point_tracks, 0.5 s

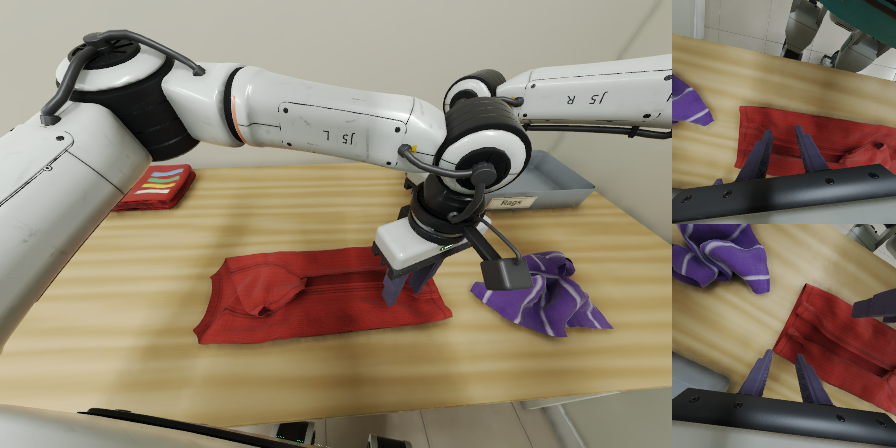R 187 16 488, 0 72 70, -91 28 -29, 42. L 111 110 379, -1 67 74, -92 29 -28, 42. Base. Head 9 46. Camera 449, 0 -70 -72
0: (440.4, 183.7, 0.404)
1: (434.0, 226.4, 0.497)
2: (410.5, 235.0, 0.479)
10: (423.4, 246.3, 0.290)
11: (385.8, 296.1, 0.371)
12: (416.9, 282.3, 0.388)
base: (0.000, 0.000, 0.000)
head: (0.150, 0.798)

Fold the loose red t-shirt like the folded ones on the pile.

0: (436.0, 189.1, 0.411)
1: (432.5, 233.0, 0.498)
2: (405.5, 236.9, 0.490)
10: (461.5, 251.2, 0.309)
11: (416.2, 293.4, 0.395)
12: (449.1, 287.4, 0.402)
